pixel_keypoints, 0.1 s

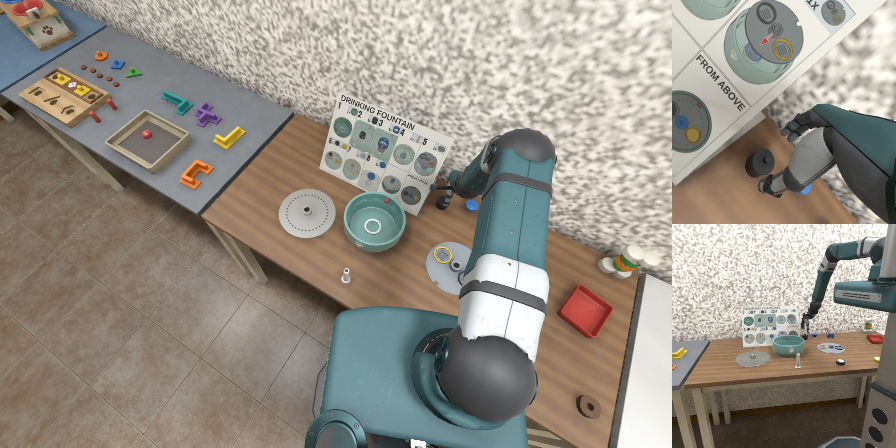R 392 -107 1121, 0 47 88, 35 -83 44, 72, tips 14 4 124, 21 90 126, 4 90 125. Base. Camera 1022, 0 -47 -88

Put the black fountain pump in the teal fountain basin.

R622424502608470502613439502t500500500i500499500m500499500 B500500500
